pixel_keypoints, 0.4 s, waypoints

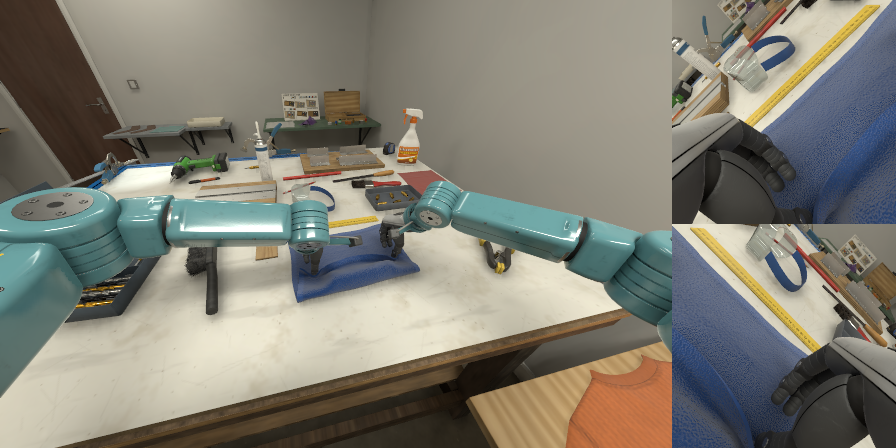R 149 67 613, 0 81 58, -27 -56 78, 29, tips 15 25 124, 21 69 125, 4 69 125. L -59 101 565, 0 82 58, 27 56 -79, 29, tips 15 -25 124, 21 -69 124, 4 -69 125. Base. Head 0 35. Camera 439, 0 -82 -58

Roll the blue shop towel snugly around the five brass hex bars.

R542441626540501620535490604t500501500i500499500m500499500 L465457637469519630467506613t500499500i500501501m500501500 B500500500
